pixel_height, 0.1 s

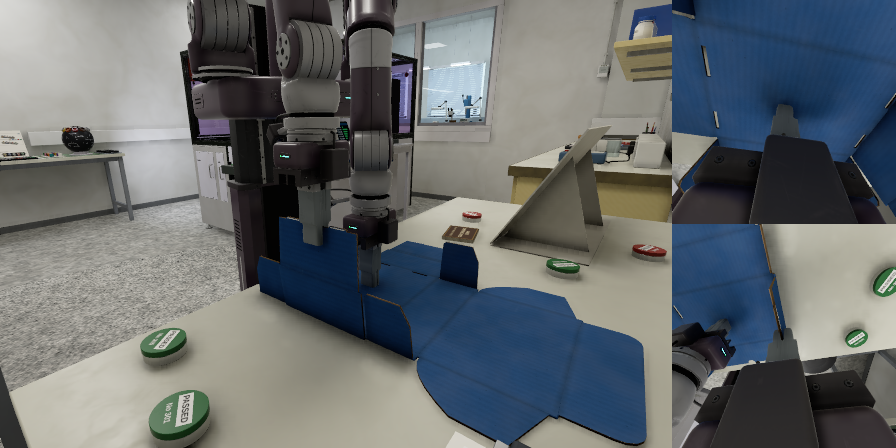R -30 144 446, 0 100 -1, -64 -1 -77, 2. L 56 269 567, 0 100 1, -64 1 -77, 0. Base. Camera 283, 0 28 96, 100 2 0

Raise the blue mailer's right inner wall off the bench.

R326230139501500500498 L369281007500500500500 B500500500
